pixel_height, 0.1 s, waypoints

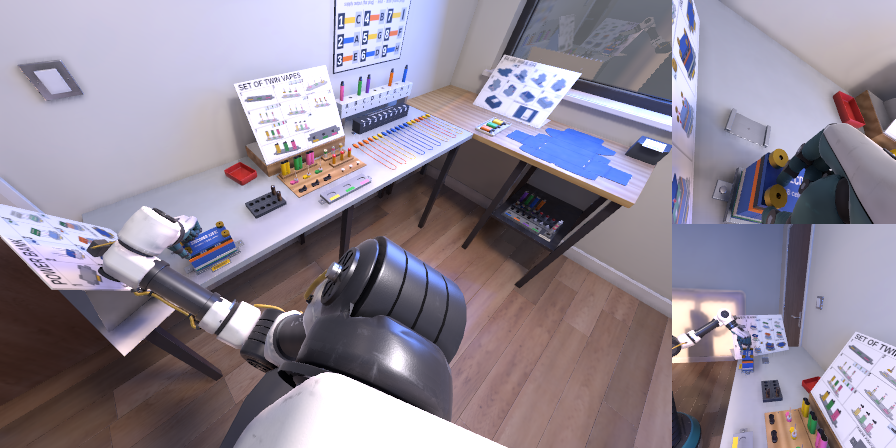R -381 544 389, 1 100 4, -41 -3 91, 12, tips 16 28 125, 15 65 125, 7 45 71, -10 42 63, -21 41 56. Base. Head -69 47. Camera 647, 3 74 67, 100 -3 0

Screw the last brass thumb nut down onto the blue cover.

R185248104500500500504t498497500i501502500m500500499l500500500 B500500500 E502500
